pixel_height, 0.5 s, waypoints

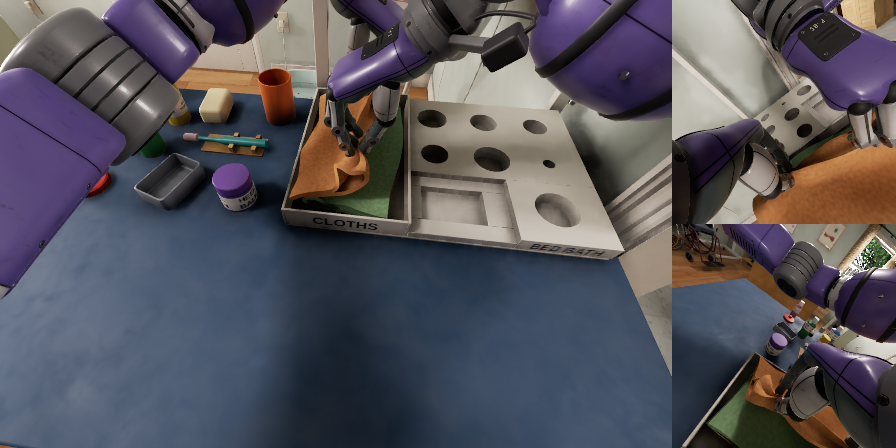R 29 260 299, 0 100 1, -99 0 17, 1, tips 15 39 124, 21 56 126, 4 54 125, -12 49 122. L 59 259 428, 0 100 0, -99 0 17, 3, tips 16 -38 123, 21 -56 125, 4 -56 125, -13 -51 122. Base. Head 8 56. Camera 355, 0 83 56, 100 0 0

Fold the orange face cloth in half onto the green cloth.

R368153082500500500499t501514495i499489496m500497499r500500500 L381094084500500500497t500489496i499509497m500502499r500500500 B500500500 E500499
